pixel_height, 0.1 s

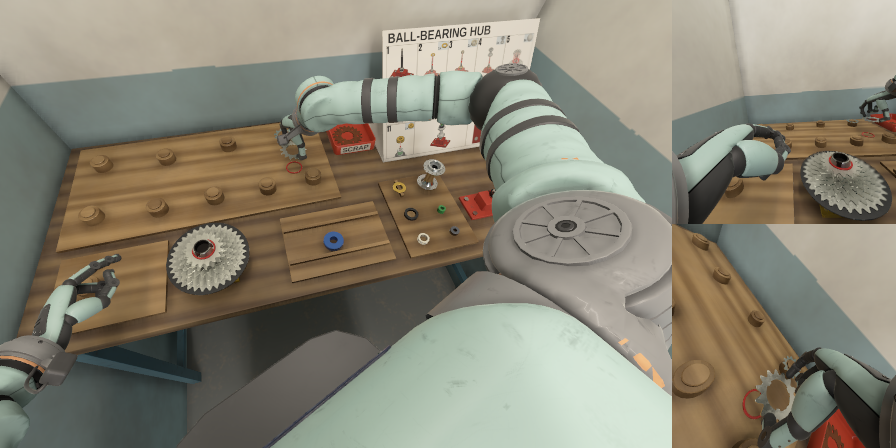R -78 499 526, -3 100 -3, -50 1 86, 34, tips 13 7 94, 13 71 95, 5 38 53. L -296 441 152, 46 71 53, 61 18 -77, 0, tips 27 -66 80, 24 -92 102, 4 -34 54. Base. Camera 578, 4 84 54, 100 -5 0

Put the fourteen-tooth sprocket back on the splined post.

R281159086500482500485t500508499i501492499m500500500 L125289137t500500500i500501500m500500500 B500500500
